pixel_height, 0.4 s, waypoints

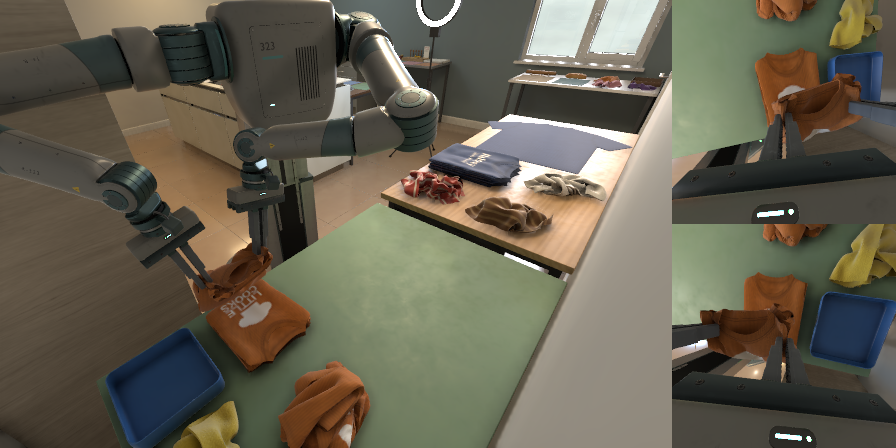R -319 491 499, 19 98 10, -68 21 -71, 7. L -213 491 607, -9 98 -19, -68 -20 -70, 7. Base. Camera 699, -2 57 82, 100 4 0

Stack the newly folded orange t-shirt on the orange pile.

R202279207500500500501 L258247207500500500498 B500500500
